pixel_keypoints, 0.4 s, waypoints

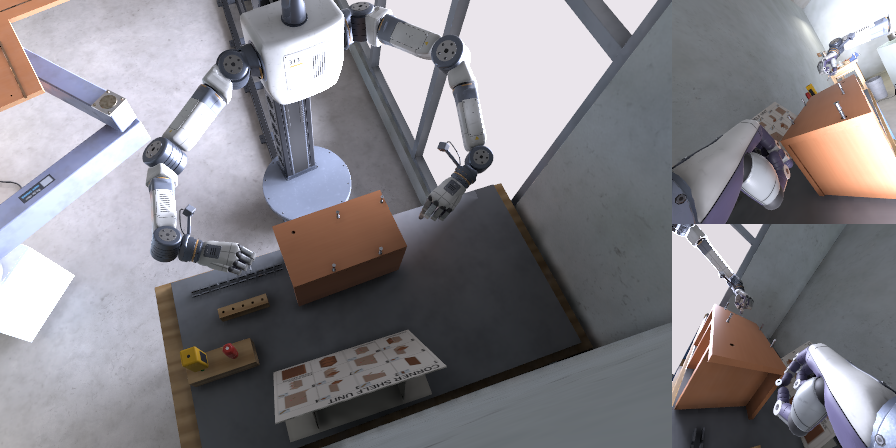R -235 100 1243, 54 37 75, 83 -8 -56, 0, tips 17 36 106, 19 54 107, 7 44 68, -10 41 61, -22 40 55. L 254 -24 1329, -43 68 60, 53 -35 77, 0, tips 21 -44 80, 18 -48 125, 6 -44 74, -10 -40 66, -22 -38 59. Base. Camera 1412, 0 -43 -90

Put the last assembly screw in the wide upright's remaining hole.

R379522469414535470419541463t500501500i501499499m500500500r500500500l501500499 L609442500t500500500i500500500m500500500r500500501l500500500
